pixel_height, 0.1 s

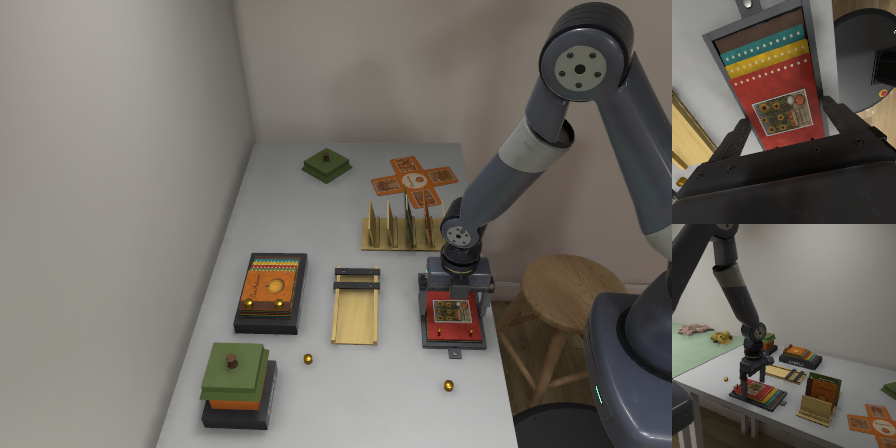R 189 836 689, 0 100 0, 100 0 -7, 105. Base. Camera 869, -3 66 75, 100 5 0

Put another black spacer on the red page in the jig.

R449300050500500500500 B500500500
